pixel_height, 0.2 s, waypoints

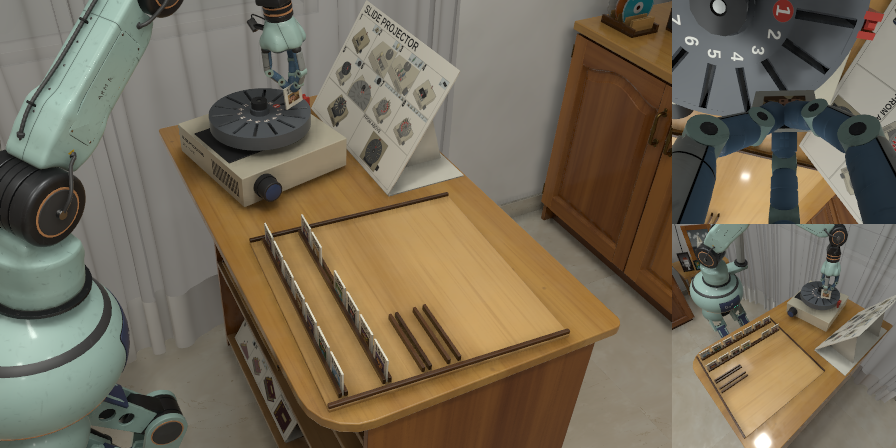R -96 716 1410, 11 99 0, 95 -11 29, 0, tips 0 -7 146, 6 3 146, -9 5 147. Base. Camera 918, 0 61 79, 100 0 0

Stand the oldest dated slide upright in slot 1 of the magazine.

R286074190504521497499t500510494i487493492m514490490 B499500500
